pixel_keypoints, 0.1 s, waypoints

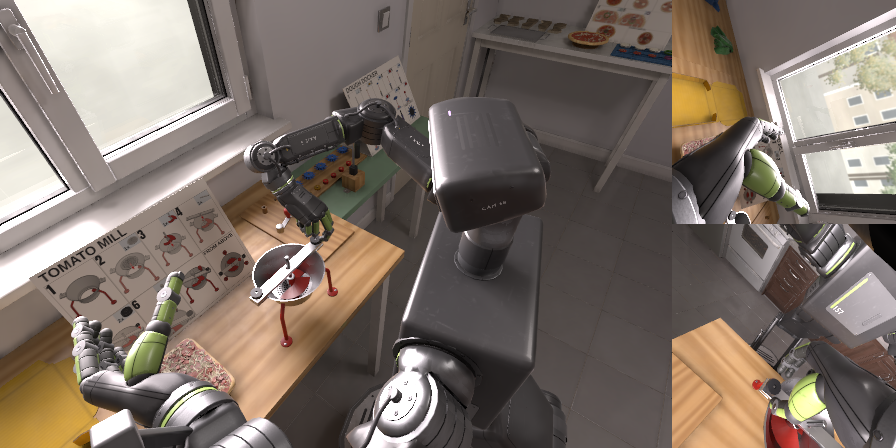R -55 18 899, 3 72 70, 89 30 -35, 38, tips 15 21 124, 24 73 125, 6 74 125, -10 40 66, -21 39 60. L -223 89 396, -29 -73 62, 89 -45 -11, 96, tips 15 12 123, 21 -106 124, 4 -106 125, -13 -107 122, -28 -104 102. Base. Camera 841, -3 -71 -70

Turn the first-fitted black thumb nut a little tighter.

R474454504469505502486515505t500501500i500499501m500500500r500500500l500500500 L287798501339586501251654501 B500500500
